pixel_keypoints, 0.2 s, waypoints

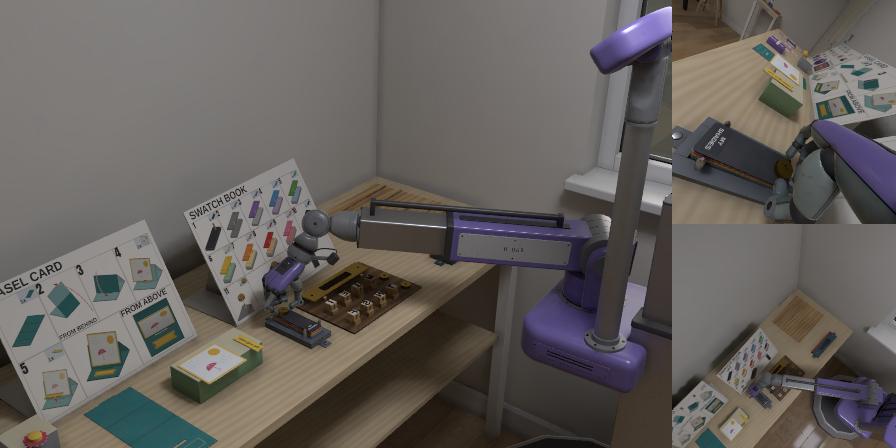R -126 213 2043, 0 89 45, -80 27 -54, 15, tips 17 24 104, 17 71 105, 7 36 86, -9 31 78, -18 32 70. Base. Camera 1135, 0 -90 -45

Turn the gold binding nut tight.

R446566501450626502443636498t500501500i500500500m500500500r500500499l500500501 B500500500
